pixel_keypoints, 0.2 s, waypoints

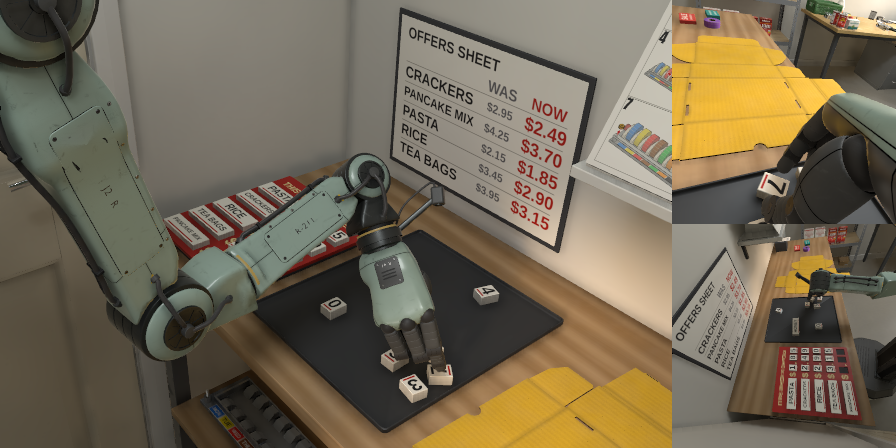R 141 179 1079, 38 79 48, 1 51 -86, 15, tips 20 32 148, 21 80 150, 8 52 90, -13 48 79. Camera 775, 2 -85 -53

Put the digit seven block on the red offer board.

R572598496599678498602706494t500500500i500500500m500501500r500500500
